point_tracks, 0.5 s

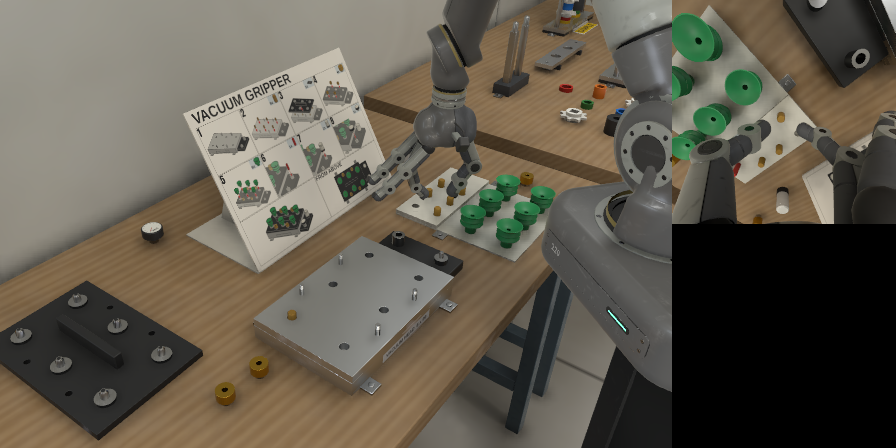R 197 -70 1234, -1 83 55, -99 6 -11, 34, tips 0 -30 175, 30 122 159, 0 28 178, -30 122 159. Base. Camera 1510, 0 -83 -56
0: (443.7, 129.8, 1.168)
1: (450.8, 186.0, 1.237)
2: (423.4, 187.5, 1.231)
3: (0.000, -0.030, 0.175)
4: (0.030, 0.122, 0.159)
5: (0.000, 0.028, 0.178)
6: (-0.030, 0.122, 0.159)
base: (0.000, 0.000, 0.000)

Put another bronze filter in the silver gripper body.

0: (444.9, 132.2, 1.173)
1: (451.7, 187.7, 1.244)
2: (425.0, 189.2, 1.238)
3: (0.000, -0.028, 0.175)
4: (0.030, 0.125, 0.157)
5: (0.000, 0.026, 0.178)
6: (-0.030, 0.125, 0.157)
